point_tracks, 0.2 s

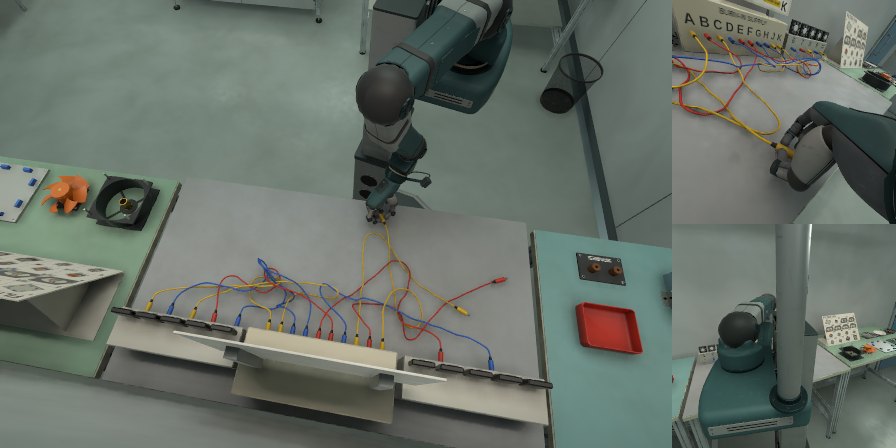R 138 -8 1039, 16 73 67, -92 35 -16, 1, tips 17 34 106, 18 56 108, 7 44 65. Base. Camera 943, -1 -44 -90
0: (378.0, 188.4, 0.959)
1: (384.3, 219.0, 1.040)
2: (378.1, 221.4, 1.037)
3: (0.017, 0.034, 0.106)
4: (0.018, 0.056, 0.108)
5: (0.007, 0.044, 0.065)
base: (0.000, 0.000, 0.000)

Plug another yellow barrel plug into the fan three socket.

0: (377.9, 188.2, 0.959)
1: (384.2, 218.8, 1.041)
2: (378.2, 221.1, 1.037)
3: (0.018, 0.037, 0.105)
4: (0.019, 0.052, 0.106)
5: (0.007, 0.044, 0.066)
